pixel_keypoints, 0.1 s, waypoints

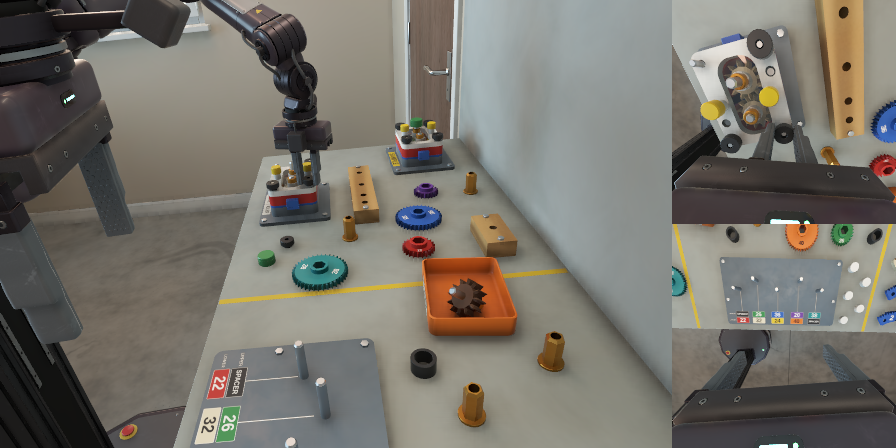R -165 25 305, 9 87 49, 14 48 -87, 110. L -58 -97 967, 9 87 49, 95 7 -30, 25. Base. Camera 470, -9 -87 -49

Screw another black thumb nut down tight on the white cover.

R179283501283488500217651500 L465349500483433494461429505 B500500500
